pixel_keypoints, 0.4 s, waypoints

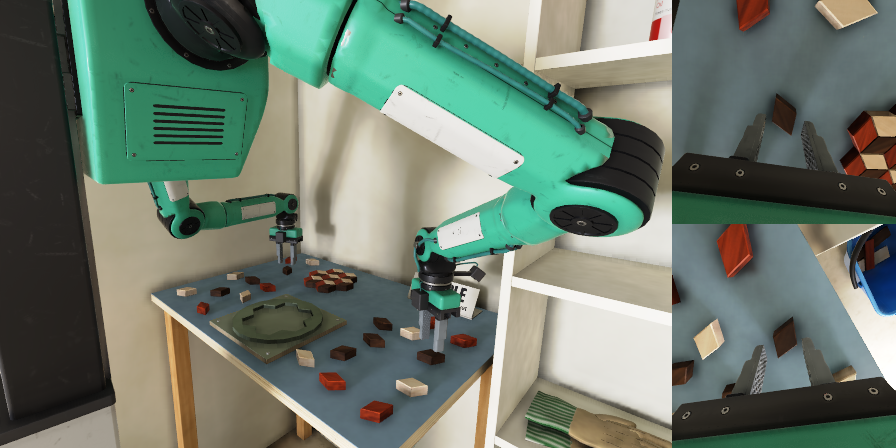R 202 244 777, -1 98 21, 33 20 -92, 42. L -177 131 1317, 0 98 21, 92 8 -39, 42. Camera 452, 0 -98 -21

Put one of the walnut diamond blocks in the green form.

R597606503586674504602696504 L449512504
